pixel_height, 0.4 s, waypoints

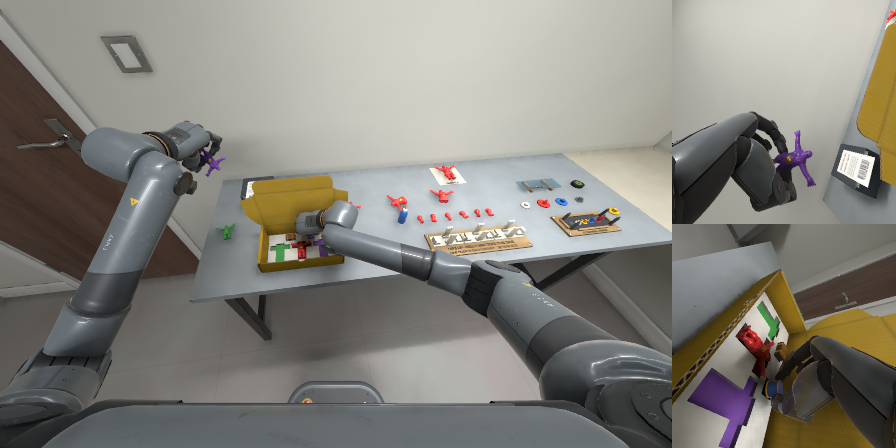R -89 608 477, -1 86 51, -100 -4 5, 8, tips 17 29 123, 25 62 125, 6 45 64, -13 42 57. L -326 326 493, -23 82 53, -40 41 -82, 9, tips 17 -27 108, 25 -61 109, 6 -45 64, -14 -43 56. Base. Head 0 50. Camera 645, 0 77 64, 100 0 0

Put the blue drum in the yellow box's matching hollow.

R309230033507500504492t502510497i499490497m500500500r500500500 L206156319500500500497t502498499i500502499m500501504r500501503 B500500500
